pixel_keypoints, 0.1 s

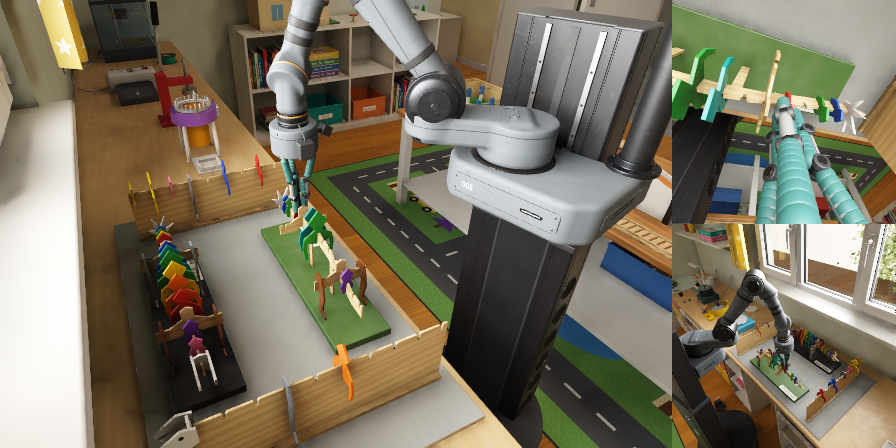R -85 -44 1051, 2 83 56, -100 -3 7, 8. Base. Camera 710, 0 -83 -56

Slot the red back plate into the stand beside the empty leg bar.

R459403502466472502458472502 B500500500
